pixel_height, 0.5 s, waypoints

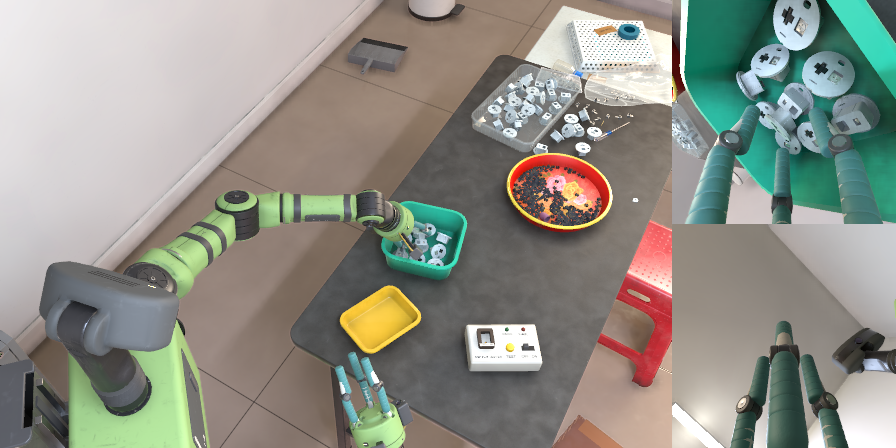R -11 991 513, -30 -75 59, -83 51 22, 37. L 139 1271 1005, 48 82 32, -45 54 -71, 51. Camera 1323, -3 77 63, 100 4 0

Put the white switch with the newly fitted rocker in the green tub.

R353365331 L406221115
